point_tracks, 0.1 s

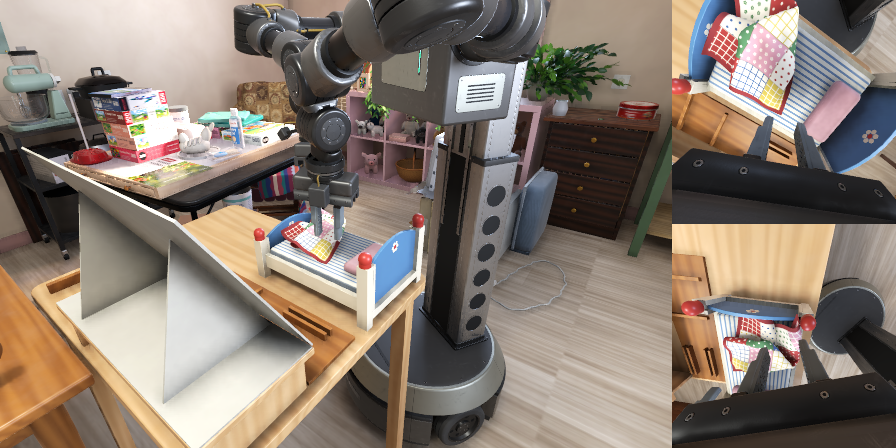R -47 -74 879, 3 94 35, 35 -34 87, 41. L -15 13 728, 3 84 54, 94 16 -30, 30. Base. Camera 491, -3 -89 -46
0: (312.3, 139.8, 0.836)
1: (309.7, 195.1, 0.852)
2: (319.8, 188.2, 0.905)
10: (324.5, 173.4, 0.663)
11: (339.4, 231.7, 0.721)
12: (315.2, 227.4, 0.736)
base: (0.000, 0.000, 0.000)

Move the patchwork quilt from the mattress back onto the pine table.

0: (316.7, 142.7, 0.841)
1: (311.3, 197.2, 0.863)
2: (324.9, 190.2, 0.911)
10: (321.8, 176.2, 0.678)
11: (336.0, 233.9, 0.734)
12: (314.3, 227.3, 0.755)
